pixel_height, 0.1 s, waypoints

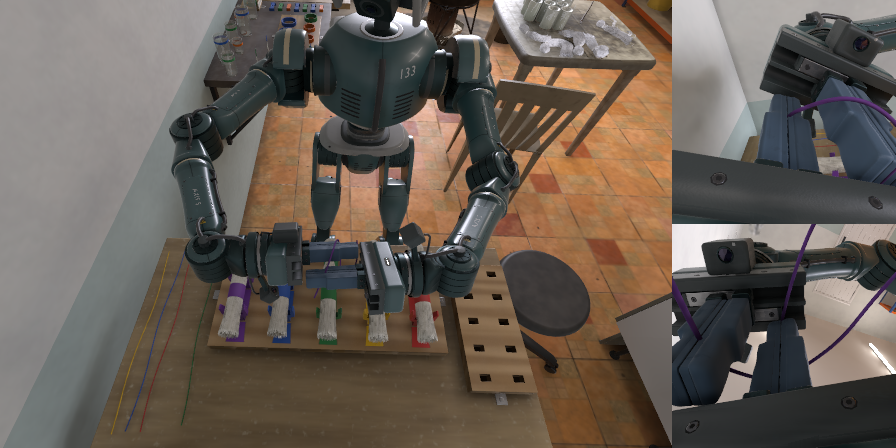R 32 442 253, 100 1 7, -6 56 82, 0. L -22 446 207, -100 1 -7, -6 41 91, 0. Base. Camera 771, 2 83 56, 100 -2 0

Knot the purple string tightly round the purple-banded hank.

R349249329499500500500 L312289291512500501500 B501500500
